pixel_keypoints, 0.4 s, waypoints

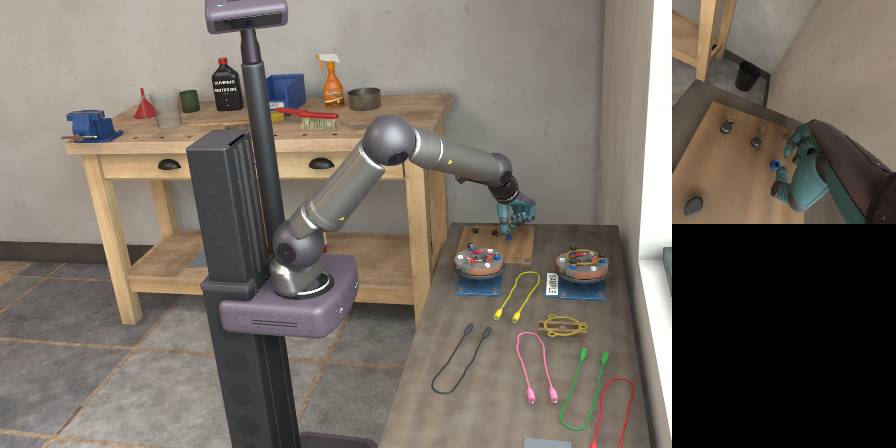R 436 22 1890, 11 92 39, 58 -37 72, 9, tips 18 30 106, 18 64 108, 6 44 74, -10 40 66, -21 39 60. Base. Camera 829, -10 -91 -39

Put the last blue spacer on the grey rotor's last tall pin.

R672454504669526503675517506t500500500i500500500m500500500r500500500l500500500 B500500500
